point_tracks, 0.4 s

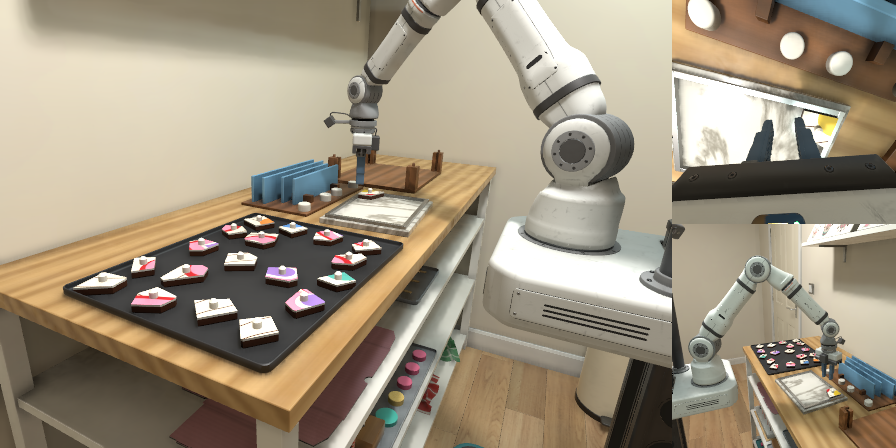R 64 -122 1155, -4 95 31, 6 -31 95, 26. Base. Camera 1200, 4 -95 -31
0: (361.5, 131.5, 1.118)
1: (359.0, 179.1, 1.133)
2: (359.0, 175.5, 1.177)
base: (0.000, 0.000, 0.000)

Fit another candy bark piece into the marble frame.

0: (338.7, 134.9, 1.035)
1: (334.3, 186.0, 1.050)
2: (339.6, 182.2, 1.092)
